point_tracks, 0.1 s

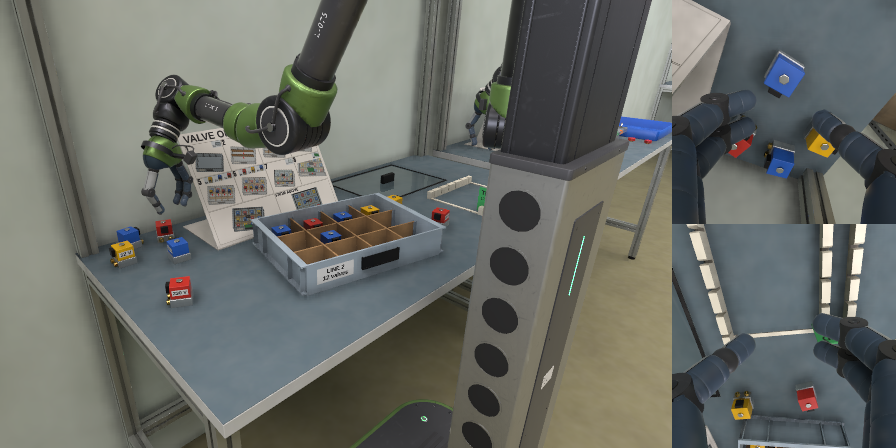R 451 -249 1348, 0 91 41, 69 30 -66, 44, tips 0 -31 146, 12 30 147, -12 30 147. L -377 -48 1004, -1 91 41, -43 36 -82, 42, tips 0 30 145, 12 -29 146, -12 -29 147. Base. Camera 512, 1 -91 -41
0: (488.5, 101.1, 1.299)
1: (473.5, 139.6, 1.369)
2: (492.4, 143.3, 1.327)
3: (0.000, -0.031, 0.146)
4: (0.012, 0.030, 0.147)
5: (-0.012, 0.030, 0.147)
10: (161.1, 150.1, 0.955)
11: (158.8, 206.5, 0.978)
12: (179.2, 197.5, 1.029)
13: (0.000, 0.030, 0.145)
14: (0.012, -0.029, 0.146)
15: (-0.012, -0.029, 0.147)
base: (0.000, 0.000, 0.000)

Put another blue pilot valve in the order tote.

0: (487.3, 109.7, 1.309)
1: (472.4, 147.6, 1.379)
2: (491.1, 151.4, 1.337)
3: (0.000, -0.030, 0.146)
5: (-0.012, 0.029, 0.147)
10: (163.1, 161.2, 0.965)
11: (160.7, 216.7, 0.988)
12: (180.9, 207.3, 1.039)
15: (-0.012, -0.030, 0.147)
